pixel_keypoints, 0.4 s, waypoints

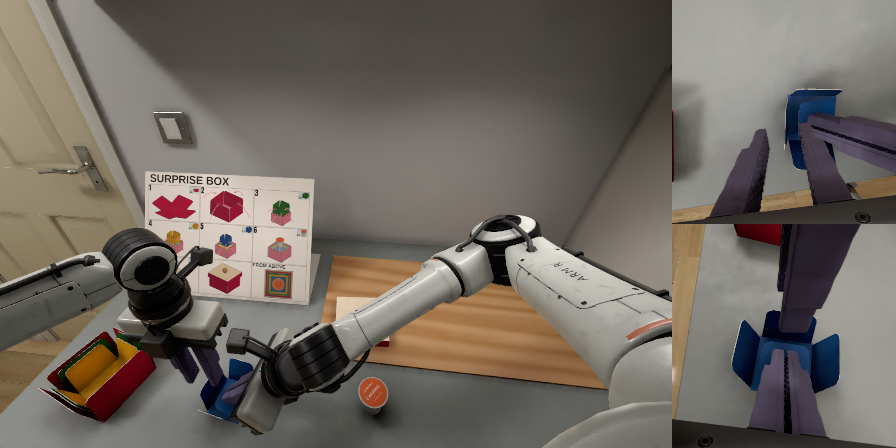R -181 301 489, -62 54 57, 27 -53 80, 2. L -226 256 473, 2 83 55, 99 4 -11, 32. Base. Camera 549, 0 -83 -56

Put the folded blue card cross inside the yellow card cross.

R429730501393764496402741505 L348654485413691539338760414 B500500501
